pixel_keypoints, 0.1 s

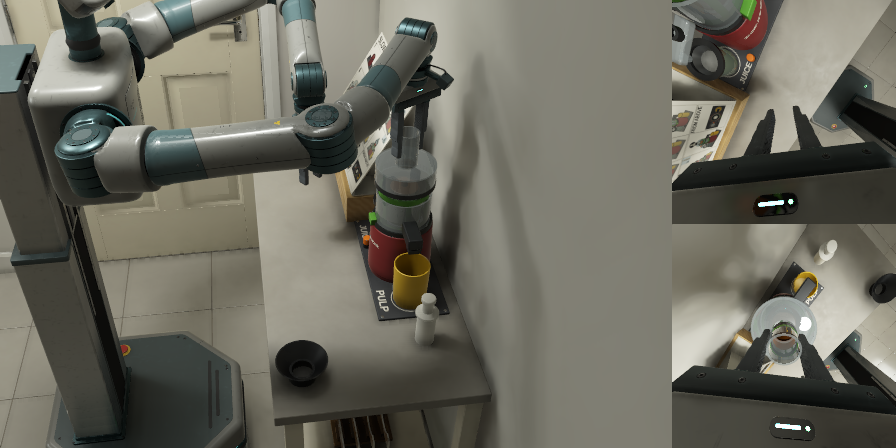R 159 -171 1615, 0 78 63, -81 36 -46, 51. L -62 -119 1778, -1 77 63, -71 44 -55, 34. Base. Camera 1242, 0 -78 -63

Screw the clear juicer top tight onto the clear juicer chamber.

R573317503580381501559394504 L473364500 B500500500
